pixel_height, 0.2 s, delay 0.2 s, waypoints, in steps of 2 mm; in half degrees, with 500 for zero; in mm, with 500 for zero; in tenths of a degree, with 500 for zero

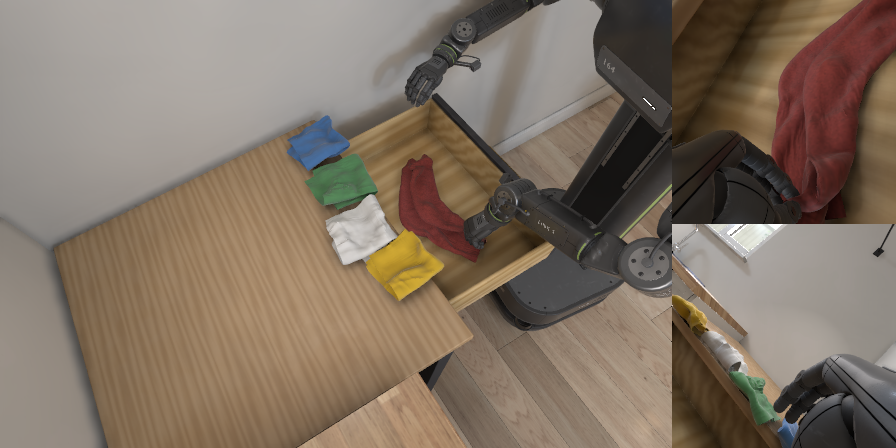R 142 915 865, -45 76 -47, -44 -64 -62, 34, tips 12 16 105, 18 62 105, 3 62 105, -10 63 102, -23 64 92. L 278 1072 545, 32 95 2, 95 -32 6, 0, tips 13 -37 102, 17 -49 105, 3 -45 104, -11 -42 102, -23 -44 92. Base. Camera 1802, -8 87 48, 100 9 0

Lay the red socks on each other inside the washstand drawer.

R419101443500500500501t500500500i500500500m500499500r500500500l500499500 L479238359500502490500t501487494i500511496m501503499r500499500l500499500 B500500500
